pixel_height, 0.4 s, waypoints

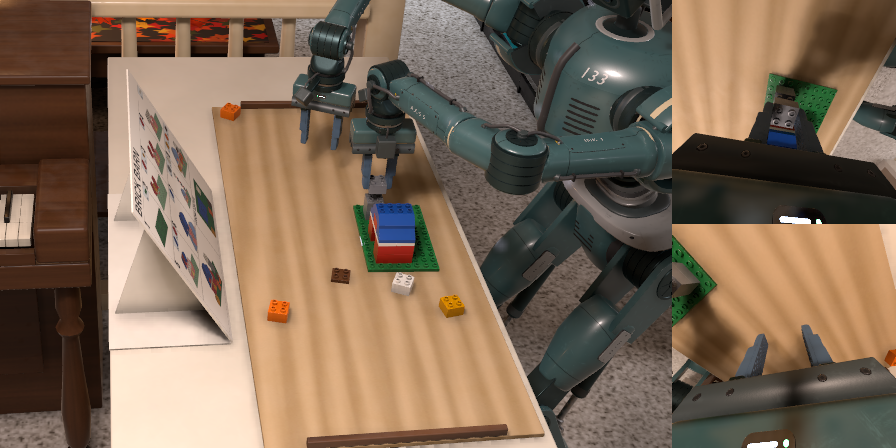R 67 1097 1770, 0 100 0, -97 0 25, 48. L 173 1096 1641, 1 100 1, 99 -1 13, 30. Base. Camera 1189, 5 59 81, 100 -9 0

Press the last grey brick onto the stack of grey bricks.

R319138091 L376183084500499500470 B500500500
